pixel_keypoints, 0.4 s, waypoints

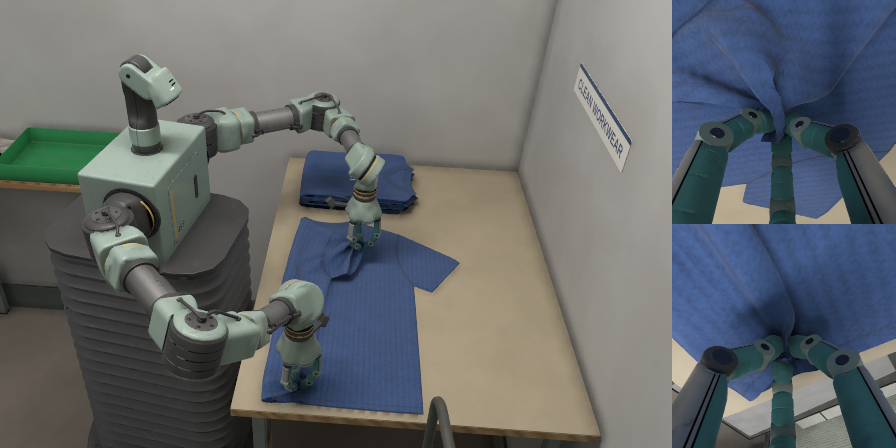R -82 342 1426, -5 81 58, 44 54 -71, 4, tips 0 -8 147, 7 6 148, -11 5 147. L 68 50 1769, -3 81 59, -28 -57 77, 4, tips 0 6 147, 10 -8 147, -8 -7 147. Base. Camera 1936, 4 -81 -58

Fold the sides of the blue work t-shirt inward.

R458666495453712502463737487t500527482i467480469m532483473 L524465498518511504523529491t500472480i469520472m531521472 B500500500
